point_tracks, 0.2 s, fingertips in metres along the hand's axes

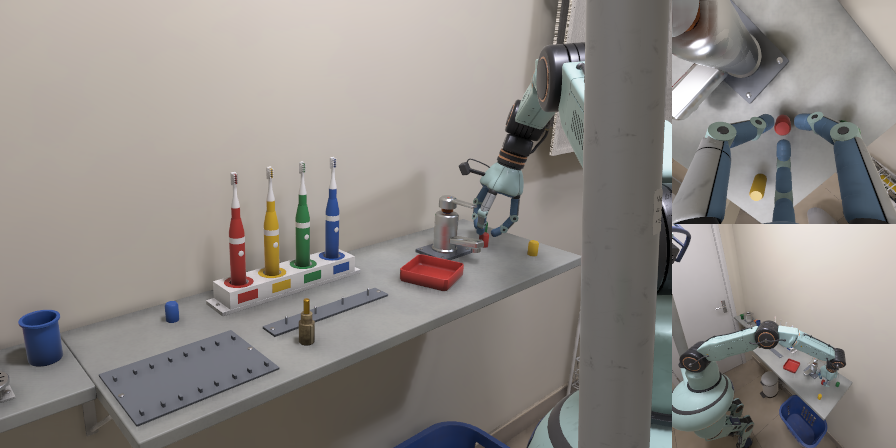R 338 7 1329, -27 90 33, 58 -12 80, 29, tips 0 -21 147, 19 11 147, -21 11 147. Base. Camera 466, 1 -95 -31
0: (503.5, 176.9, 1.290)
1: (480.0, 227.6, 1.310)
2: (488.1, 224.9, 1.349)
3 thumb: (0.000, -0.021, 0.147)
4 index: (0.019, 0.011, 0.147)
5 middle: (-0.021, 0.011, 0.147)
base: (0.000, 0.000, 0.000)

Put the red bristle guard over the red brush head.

0: (502.7, 185.4, 1.295)
1: (480.1, 235.5, 1.318)
2: (486.8, 233.1, 1.351)
3 thumb: (0.000, -0.016, 0.147)
4 index: (0.015, 0.009, 0.147)
5 middle: (-0.016, 0.009, 0.147)
